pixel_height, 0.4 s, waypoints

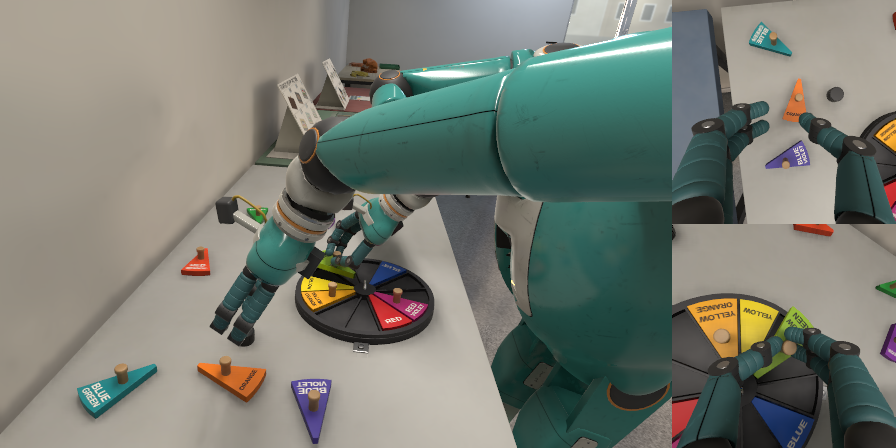R 22 391 726, -58 78 23, -13 -36 92, 4, tips 0 -10 144, 12 9 145, -12 13 146. L -94 318 433, -44 89 13, 27 -1 96, 32, tips 0 25 146, 12 -24 147, -12 -24 147. Base. Camera 460, 2 41 91, 100 -5 0

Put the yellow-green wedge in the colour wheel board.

R335260060503495500496t500504498i500498499m500492497 L241315141500500500501t500501500i500501500m500500500 B500500500
